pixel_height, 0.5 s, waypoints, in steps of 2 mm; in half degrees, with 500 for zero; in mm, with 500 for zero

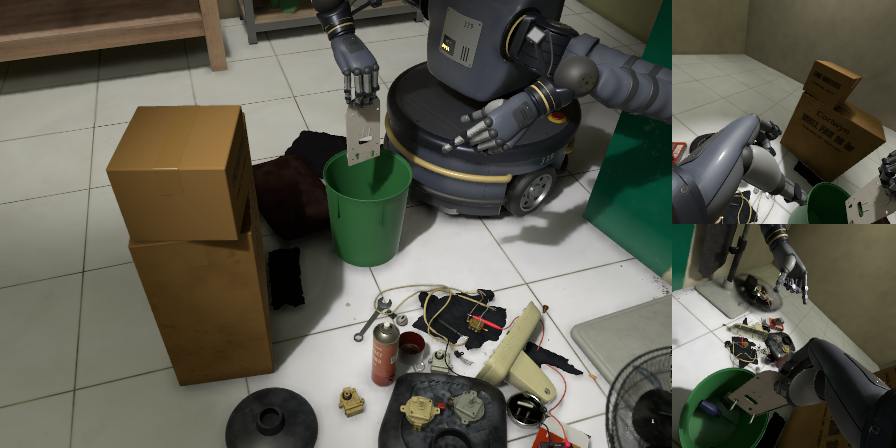R 55 615 1071, 9 99 -8, 47 -11 -88, 0, tips 16 39 124, 21 52 124, 3 50 126, -12 51 121, -28 49 109. L 218 583 887, -72 58 37, 46 1 89, 65, tips 15 8 124, 15 -101 125, 6 -44 74, -10 -40 66, -21 -39 59. Camera 1064, -1 67 74, 100 2 0

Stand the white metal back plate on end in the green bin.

R367096219511513510501t499515494i500491497m502490494r500499499l500501500 L457132240500500500499t500501500i500500500m500500499r500500500l499500499
